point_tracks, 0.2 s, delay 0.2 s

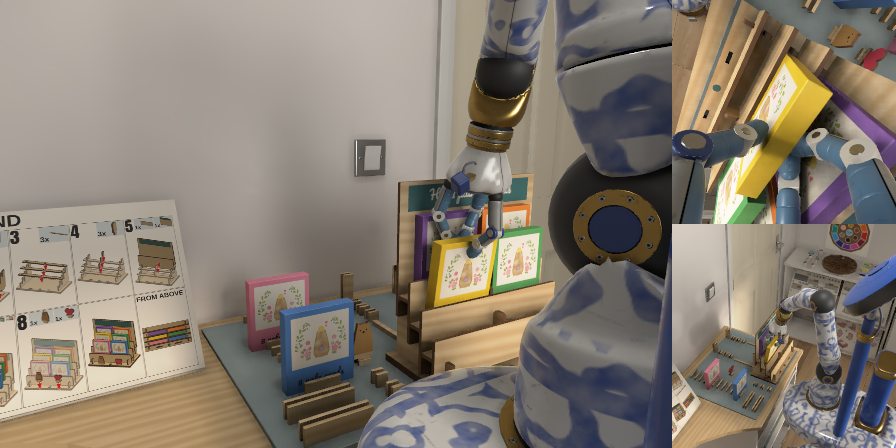R 192 28 711, -11 91 40, -46 -41 79, 12, tips 0 -22 146, 6 8 142, -6 8 142. Base. Camera 382, -1 -98 -19
0: (480.5, 165.6, 0.663)
1: (468.9, 246.1, 0.699)
2: (454.7, 236.8, 0.724)
3: (0.000, -0.022, 0.146)
4: (0.006, 0.008, 0.142)
5: (-0.006, 0.008, 0.142)
base: (0.000, 0.000, 0.000)

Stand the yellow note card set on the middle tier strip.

0: (480.1, 166.9, 0.665)
1: (465.9, 245.4, 0.705)
2: (457.1, 239.6, 0.721)
3: (0.000, 0.001, 0.134)
4: (-0.010, -0.005, 0.129)
5: (0.010, -0.005, 0.130)
